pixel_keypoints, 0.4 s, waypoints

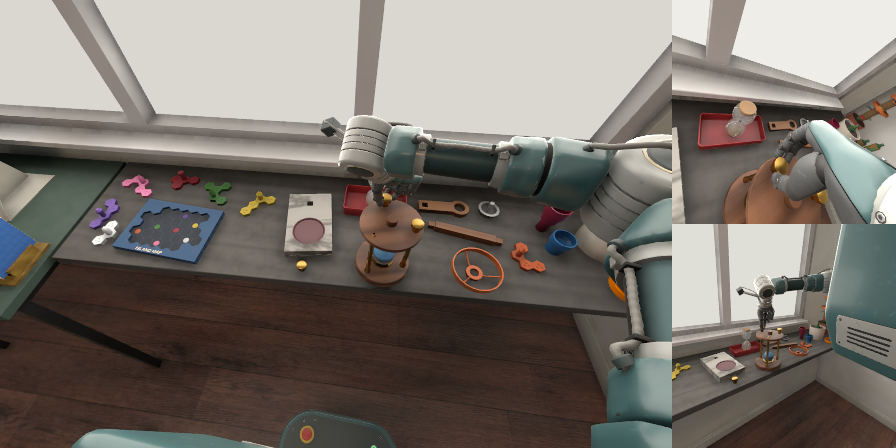R 109 -59 622, -1 59 81, 75 -53 40, 18, tips 14 29 124, 24 61 125, 6 63 125, -10 43 56, -22 42 51. Base. Camera 661, 0 -60 -80

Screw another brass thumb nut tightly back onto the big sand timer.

R558395501544460513554461488t502511498i498493498m499495498r500500500l500500500 B500500500
